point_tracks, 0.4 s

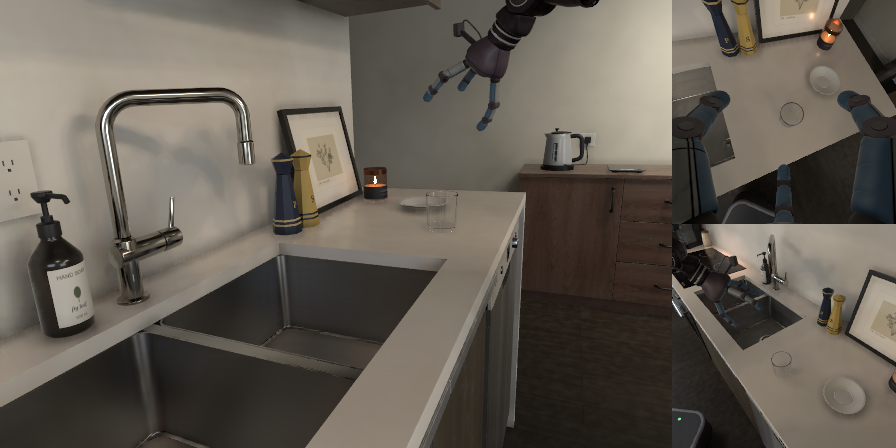R 265 -265 998, -34 58 74, 93 7 37, 131, tips 0 -74 147, 64 37 147, -64 37 147. Camera 1232, -5 -97 -25
0: (490.0, 53.6, 0.909)
1: (427.6, 94.6, 0.970)
2: (485.3, 106.3, 1.026)
3: (0.000, -0.074, 0.147)
4: (0.064, 0.037, 0.147)
5: (-0.064, 0.037, 0.147)

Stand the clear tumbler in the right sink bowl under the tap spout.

0: (499.2, 53.1, 0.929)
1: (437.0, 87.7, 1.009)
2: (498.0, 108.5, 1.037)
